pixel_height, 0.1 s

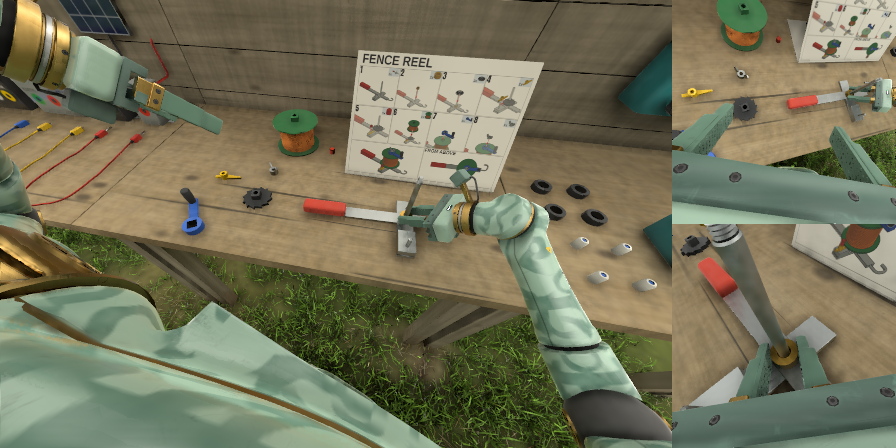R 176 429 346, -63 58 52, 64 0 77, 29. L -217 171 322, 46 75 48, 82 -15 -55, 110. Base. Camera 453, 0 80 60, 100 0 0

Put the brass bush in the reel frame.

R407215023500500500519 L187116282
